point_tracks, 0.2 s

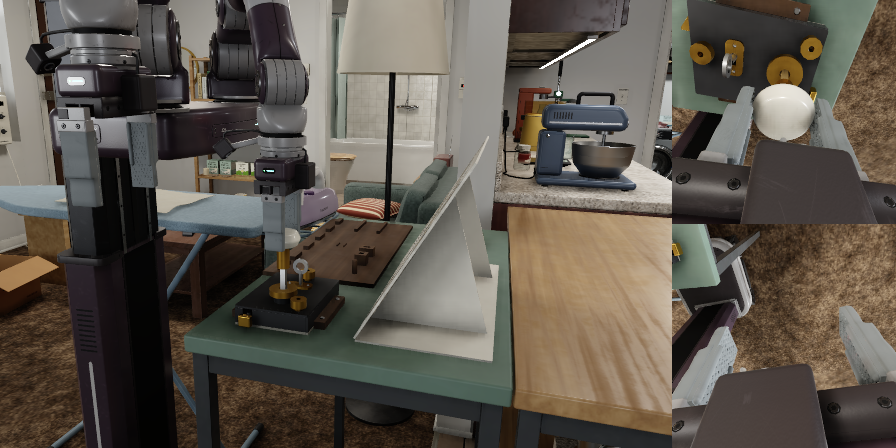R -235 -42 572, 0 97 26, -20 25 -95, 94. L -79 20 800, -2 97 25, -29 24 -93, 51. Base. Camera 352, 1 -97 -25
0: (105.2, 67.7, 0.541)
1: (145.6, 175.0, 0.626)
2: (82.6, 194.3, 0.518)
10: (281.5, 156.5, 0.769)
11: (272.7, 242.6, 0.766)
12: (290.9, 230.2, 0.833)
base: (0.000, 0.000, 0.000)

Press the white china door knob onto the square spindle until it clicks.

0: (104.9, 67.7, 0.541)
1: (145.4, 175.0, 0.626)
2: (82.3, 194.4, 0.518)
10: (281.6, 160.2, 0.770)
11: (274.2, 245.3, 0.772)
12: (289.9, 234.4, 0.829)
